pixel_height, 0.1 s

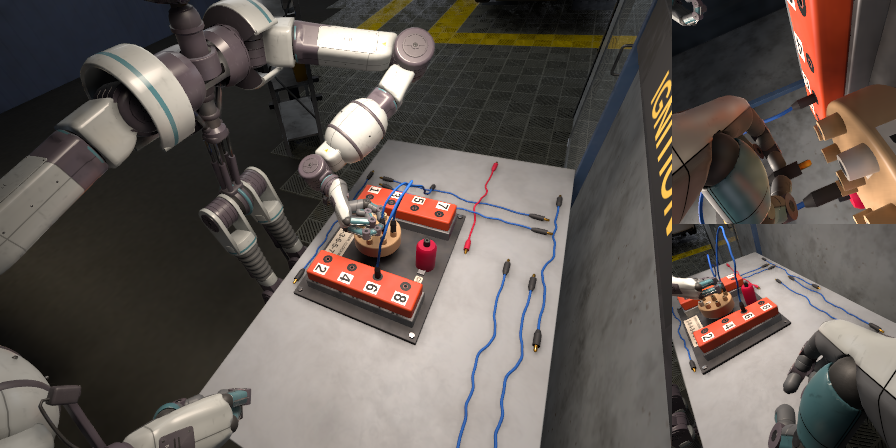R -281 560 186, -26 80 53, 96 18 20, 6, tips 24 39 133, 26 77 135, 8 54 93. L 43 634 624, 95 20 -24, 24 4 97, 0, tips 25 -45 133, 27 -73 135, 9 -57 76. Base. Camera 807, -10 70 70, 99 14 0

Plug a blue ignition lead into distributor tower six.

R211398247500500500499t500500500i500500500m500500500 L384222174500500500500t504489496i503514491m500500501 B500500500
